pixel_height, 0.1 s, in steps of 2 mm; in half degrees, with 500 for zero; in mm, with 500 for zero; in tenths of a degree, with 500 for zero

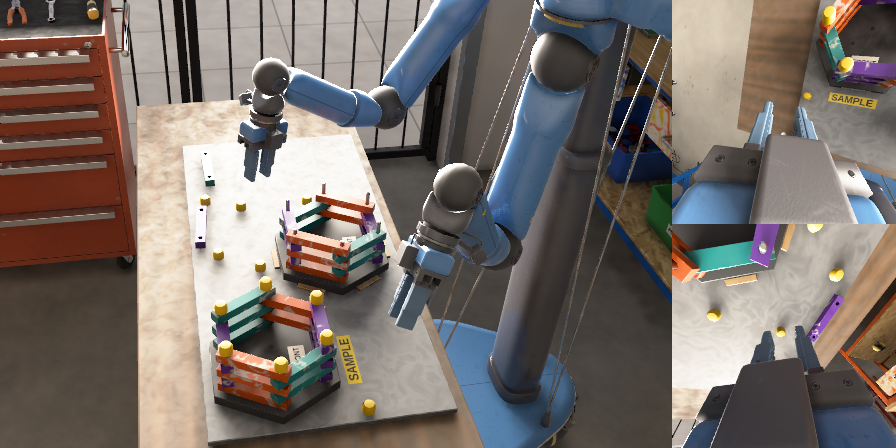R -128 991 1427, -13 99 -8, -72 -15 -68, 32. L 145 904 914, -34 84 -43, -19 39 90, 32. Base. Camera 2020, 3 62 78, 100 -4 0

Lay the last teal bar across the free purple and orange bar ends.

R245164509503512493500 L402315558 B500500500
